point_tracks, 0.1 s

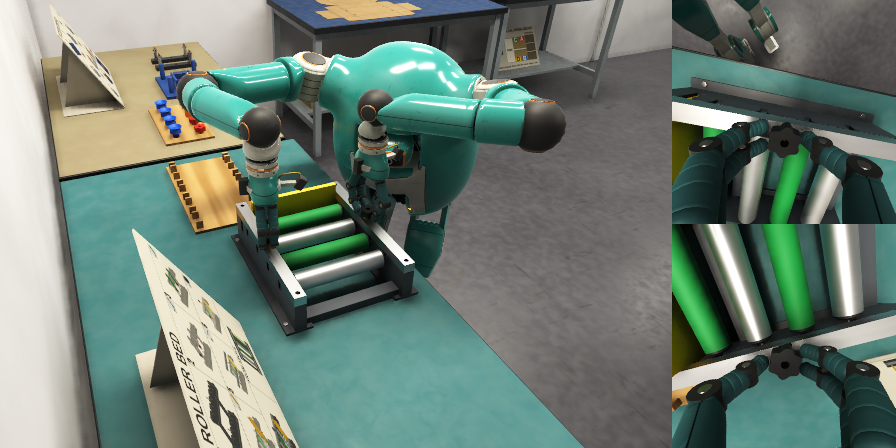R -141 22 1126, -3 83 56, 23 55 -81, 33, tips 0 -25 145, 12 25 146, -12 24 147. L 70 -30 1212, -3 83 56, 57 47 -67, 34, tips 0 26 145, 12 -25 146, -12 -25 146. Base. Camera 765, 2 -83 -56
0: (262.3, 182.1, 1.059)
1: (263.2, 226.8, 1.147)
2: (266.5, 241.6, 1.104)
3: (0.000, -0.025, 0.145)
4: (0.012, 0.025, 0.146)
5: (-0.012, 0.024, 0.147)
10: (370.8, 159.6, 1.145)
11: (374.8, 214.8, 1.194)
12: (359.8, 203.4, 1.230)
13: (0.000, 0.026, 0.145)
14: (0.012, -0.025, 0.146)
15: (-0.012, -0.025, 0.146)
base: (0.000, 0.000, 0.000)

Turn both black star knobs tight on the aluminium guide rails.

0: (262.4, 181.9, 1.057)
1: (263.5, 227.4, 1.143)
2: (267.2, 240.1, 1.107)
3: (0.000, -0.022, 0.145)
4: (0.012, 0.021, 0.147)
5: (-0.012, 0.019, 0.147)
10: (370.9, 159.6, 1.144)
11: (374.3, 214.0, 1.196)
12: (360.4, 204.3, 1.226)
13: (0.000, 0.024, 0.145)
14: (0.012, -0.021, 0.146)
15: (-0.012, -0.021, 0.146)
